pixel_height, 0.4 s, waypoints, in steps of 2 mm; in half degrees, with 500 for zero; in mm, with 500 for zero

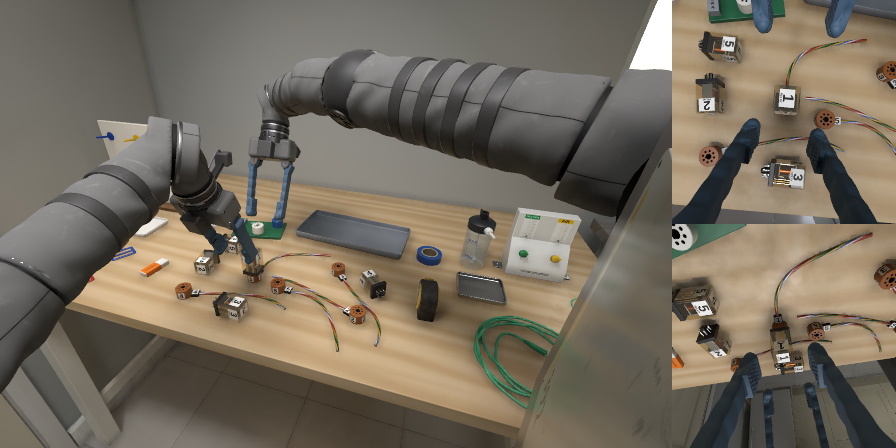R -153 332 646, -11 89 -45, 97 -2 -26, 53. L -193 356 526, 10 91 41, 94 5 -34, 53. Camera 1292, 1 49 87, 100 -2 0

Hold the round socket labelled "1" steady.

R260214477492501504500 L236248465497490495500
